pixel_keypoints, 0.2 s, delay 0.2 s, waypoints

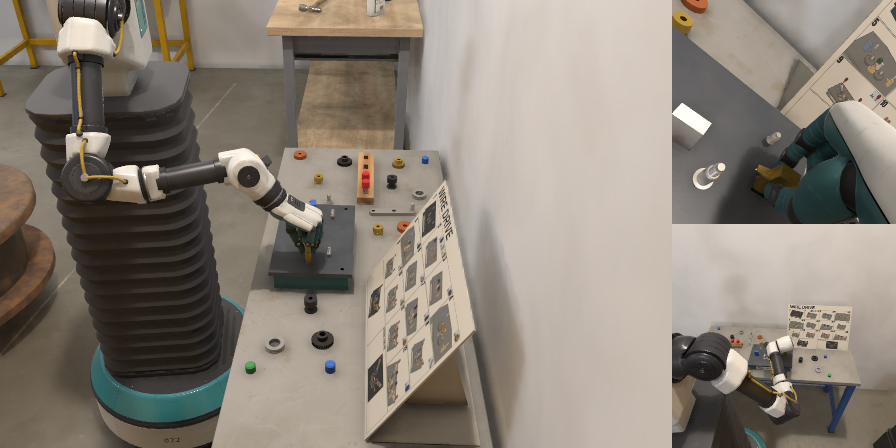R -61 52 1349, 5 85 53, 100 -3 -6, 0, tips 16 37 124, 17 58 125, 6 45 63, -10 43 56, -22 41 51. Base. Camera 1696, 0 -82 -57

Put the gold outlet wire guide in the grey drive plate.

R465464501464536501476535501t503525489i504474487m500500500r501500500l501499501 B500500500
